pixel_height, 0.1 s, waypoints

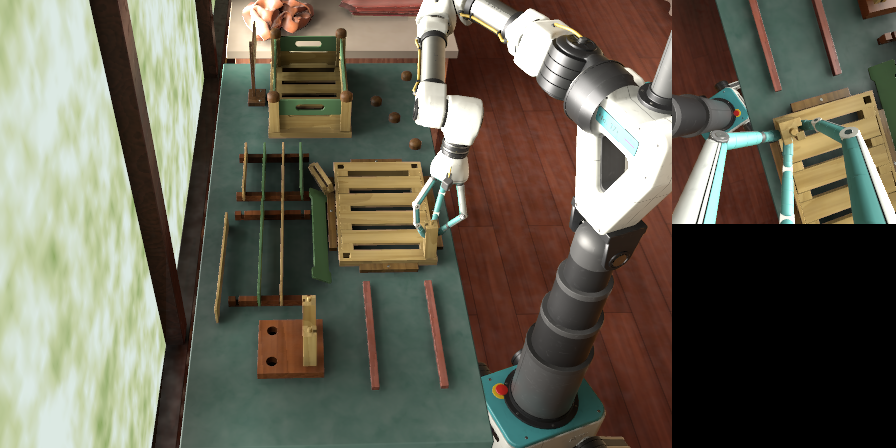R 253 1243 1230, -11 97 -19, -73 5 68, 15, tips 0 -10 194, 25 8 199, 1 6 192. Base. Camera 1328, 2 71 71, 100 -2 0

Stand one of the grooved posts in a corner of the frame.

R434231077501500498504t500519493i457481483m515485491 B500499500
